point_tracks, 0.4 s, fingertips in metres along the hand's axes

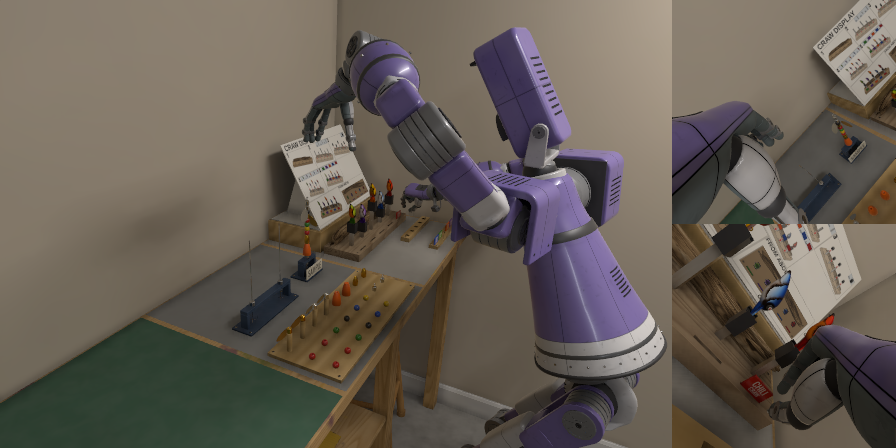R 269 -63 1837, -16 55 82, -79 -57 23, 4, tips 15 33 125, 15 61 126, 7 44 72, -10 40 66. L -6 -187 1101, -3 92 38, 70 29 -65, 96, tips 15 12 123, 21 -106 124, 4 -106 125, -13 -107 122. Base. Camera 711, 3 -92 -38
0: (416.0, 186.7, 1.738)
1: (409.3, 207.9, 1.834)
2: (404.1, 204.3, 1.840)
3 thumb: (0.015, 0.033, 0.125)
4 index: (0.015, 0.061, 0.126)
5 middle: (0.007, 0.044, 0.072)
6 ring: (-0.010, 0.040, 0.066)
10: (333.6, 85.2, 1.055)
11: (351.0, 144.9, 1.063)
12: (314.9, 135.7, 1.139)
13 thumb: (0.015, 0.012, 0.123)
14 index: (0.021, -0.106, 0.124)
15 middle: (0.004, -0.106, 0.125)
16 ring: (-0.013, -0.107, 0.122)
base: (0.000, 0.000, 0.000)

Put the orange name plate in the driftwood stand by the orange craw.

0: (440.1, 179.9, 1.725)
1: (432.7, 207.7, 1.797)
2: (426.9, 204.8, 1.804)
4 index: (0.015, 0.060, 0.126)
5 middle: (0.007, 0.044, 0.074)
10: (333.9, 84.9, 1.055)
11: (351.2, 144.7, 1.063)
12: (315.1, 135.4, 1.138)
